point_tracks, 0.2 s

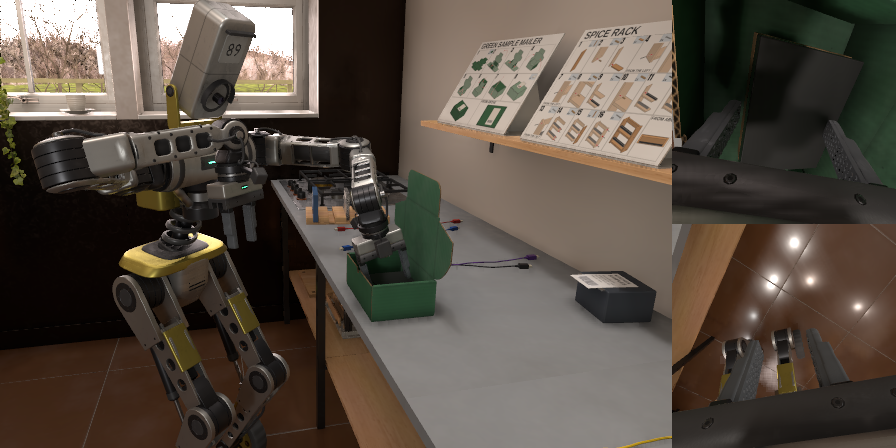R -191 30 1029, 8 97 23, -52 24 -82, 45. L 124 131 1198, 28 90 33, 93 -34 14, 84. Base. Camera 511, 1 -96 -28
0: (233.5, 179.2, 1.001)
1: (251.7, 233.6, 1.056)
2: (230.1, 242.0, 1.002)
10: (374.7, 233.2, 1.158)
11: (407.6, 270.9, 1.205)
12: (367.3, 286.4, 1.191)
base: (0.000, 0.000, 0.000)

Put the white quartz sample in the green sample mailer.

0: (233.6, 179.2, 1.001)
1: (251.8, 233.6, 1.056)
2: (230.1, 242.0, 1.002)
10: (376.5, 217.3, 1.150)
11: (401.8, 259.6, 1.195)
12: (370.5, 269.4, 1.183)
